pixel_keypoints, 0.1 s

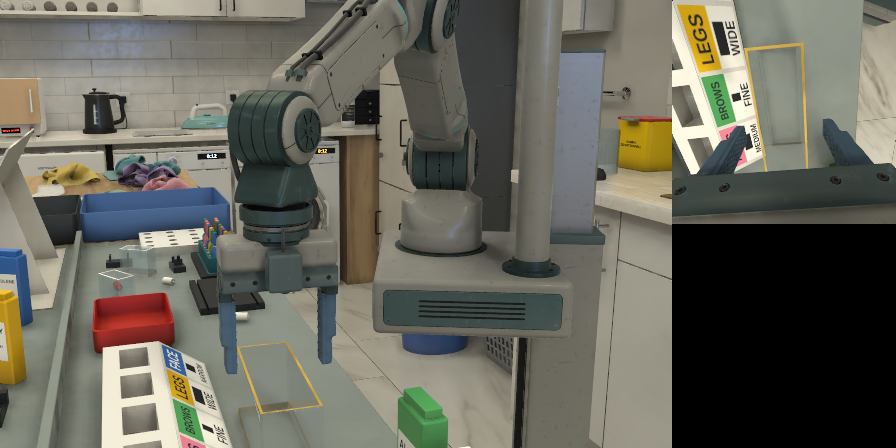R -57 130 705, 0 98 20, 96 -5 26, 84. Base. Camera 381, -1 -98 -21

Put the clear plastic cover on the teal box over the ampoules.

R439538497388722497491705497 B500500500
